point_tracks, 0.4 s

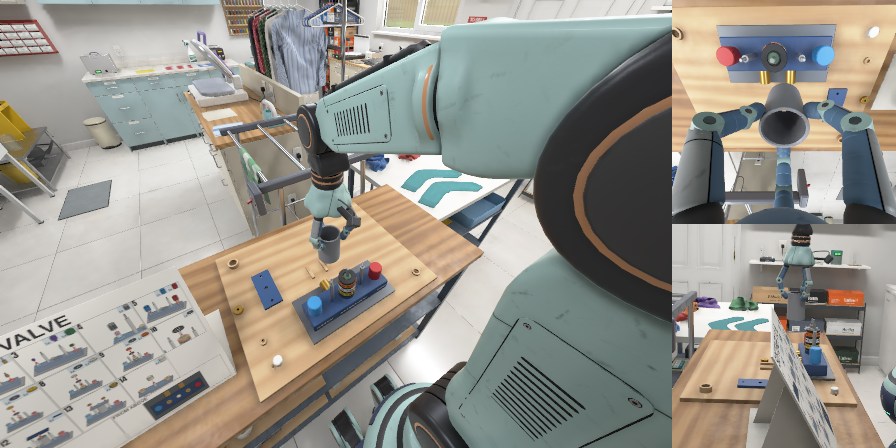R -17 27 528, 0 71 70, -100 3 -3, 49, tips 0 -32 146, 29 16 146, -29 16 146. Base. Camera 634, 0 -72 -69
0: (326.7, 193.2, 0.444)
1: (342.5, 233.8, 0.529)
2: (313.1, 234.6, 0.527)
3: (0.000, -0.032, 0.146)
4: (0.029, 0.016, 0.146)
5: (-0.029, 0.016, 0.146)
base: (0.000, 0.000, 0.000)

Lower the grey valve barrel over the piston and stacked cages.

0: (349.5, 210.3, 0.421)
1: (359.3, 250.2, 0.506)
2: (335.2, 251.1, 0.504)
3: (0.000, -0.017, 0.141)
4: (0.008, 0.005, 0.138)
5: (-0.009, 0.005, 0.138)
